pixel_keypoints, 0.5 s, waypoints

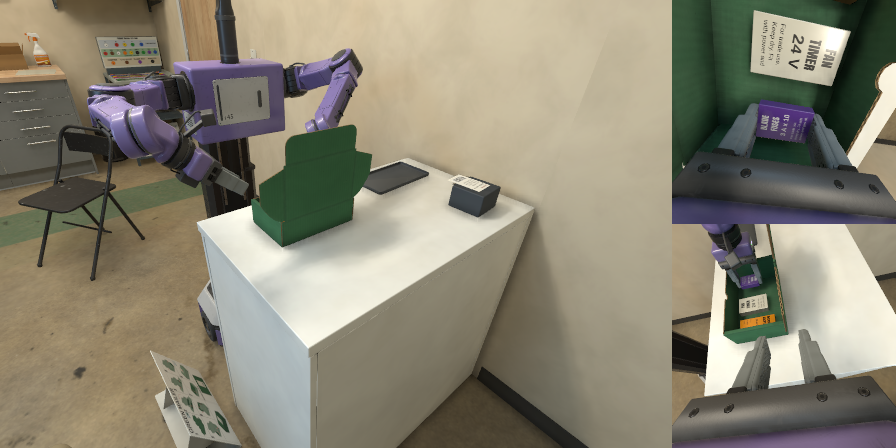R -216 -88 750, 57 33 75, 61 44 -66, 36. L -50 -78 1066, -4 85 53, -62 -44 65, 59. Base. Camera 1442, 4 -85 -52

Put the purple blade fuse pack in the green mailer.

R351398500395431500406445500 L483422517476468512489481519
